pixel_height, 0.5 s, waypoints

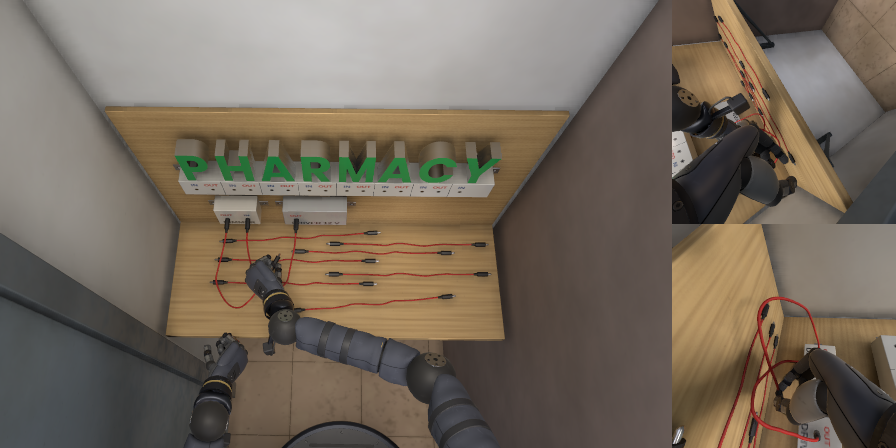R -151 1227 403, 26 64 72, -90 -10 42, 0, tips 14 36 124, 16 58 125, 7 45 63, -10 43 56, -22 42 51. L -269 1213 209, -60 52 61, -80 -28 -53, 10, tips 15 -29 124, 15 -64 125, 7 -44 74, -10 -40 66, -21 -39 60. Base. Camera 1287, 0 92 39, 100 0 0

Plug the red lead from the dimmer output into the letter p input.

R262252165504486515500t502509497i502491497m500500500r500500500l500500499 L205336068504487488501i500500500m500500500r500499500l500500500 B500500500
